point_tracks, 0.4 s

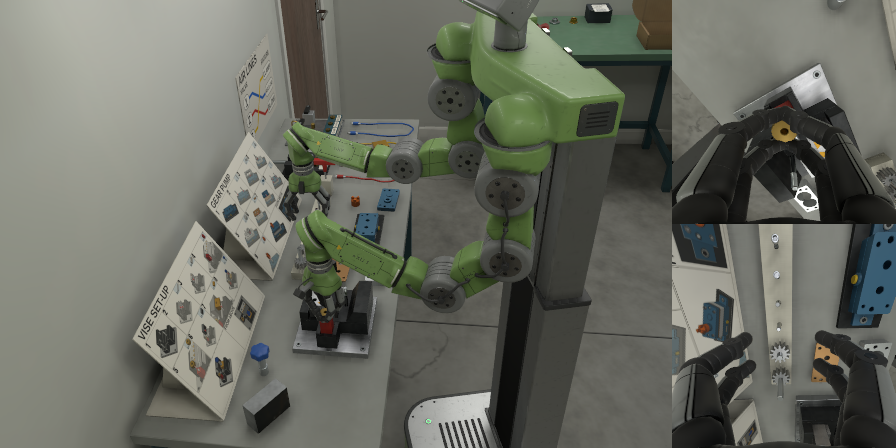R -81 -32 1860, 8 81 59, 98 3 -17, 69, tips 18 -43 147, 18 43 147, -18 43 147, -18 -43 146. L -25 218 1530, 8 80 59, -76 -33 56, 0, tips 21 1 144, 18 -6 146, -18 -2 144, -18 4 145. Base. Camera 1196, -7 -80 -59
0: (303.6, 178.5, 1.789)
1: (293.4, 212.1, 1.867)
2: (322.5, 212.9, 1.852)
3: (0.018, -0.043, 0.147)
4: (0.018, 0.043, 0.147)
5: (-0.018, 0.043, 0.147)
6: (-0.018, -0.043, 0.146)
10: (320.5, 274.8, 1.459)
11: (321.9, 309.9, 1.535)
12: (328.0, 313.3, 1.524)
13: (0.021, 0.001, 0.144)
14: (0.018, -0.006, 0.146)
15: (-0.018, -0.002, 0.144)
16: (-0.018, 0.004, 0.145)
base: (0.000, 0.000, 0.000)

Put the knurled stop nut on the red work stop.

0: (303.4, 178.6, 1.789)
1: (293.1, 212.2, 1.867)
2: (322.5, 213.0, 1.852)
3: (0.019, -0.043, 0.147)
6: (-0.018, -0.043, 0.147)
10: (320.0, 275.2, 1.459)
11: (321.9, 310.0, 1.536)
12: (327.3, 313.9, 1.524)
13: (0.019, -0.012, 0.137)
14: (0.018, 0.019, 0.131)
15: (-0.018, 0.017, 0.133)
16: (-0.018, -0.018, 0.132)
